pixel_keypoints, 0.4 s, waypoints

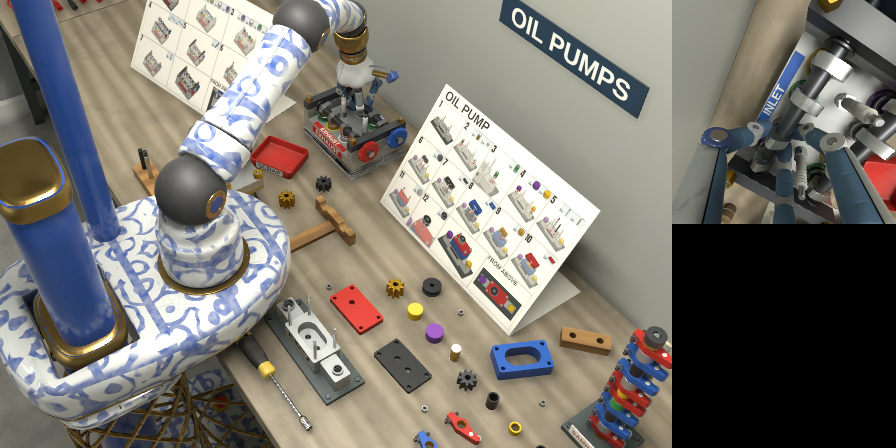R 56 -275 1796, 12 60 79, -82 51 -27, 18, tips 0 -24 146, 10 8 148, -12 8 147. Base. Camera 1236, 1 -67 -74

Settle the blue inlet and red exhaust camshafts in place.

R523260502527319499519325500t500510496i485489490m514491492 B500500500
